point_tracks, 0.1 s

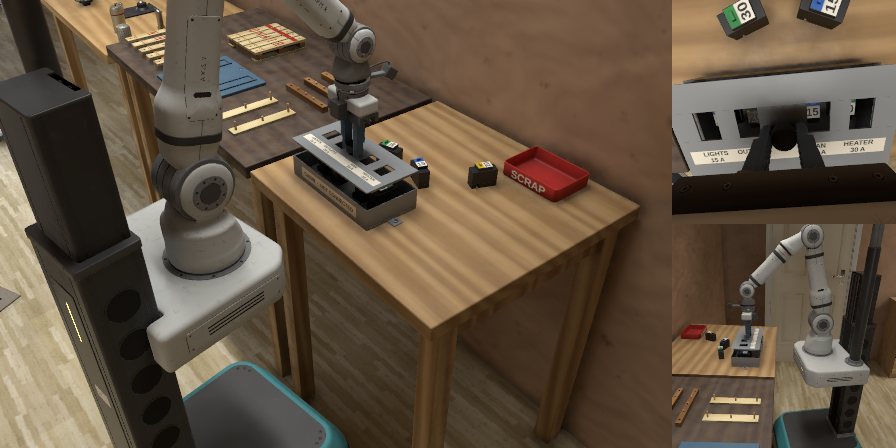R 35 -163 1339, 2 80 60, 57 48 -66, 27. Base. Camera 790, -3 -80 -60
0: (351.4, 91.5, 1.267)
1: (345.1, 140.2, 1.354)
2: (358.4, 149.3, 1.323)
base: (0.000, 0.000, 0.000)

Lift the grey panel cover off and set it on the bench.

0: (354.6, 89.6, 1.271)
1: (351.7, 140.7, 1.350)
2: (357.8, 144.8, 1.336)
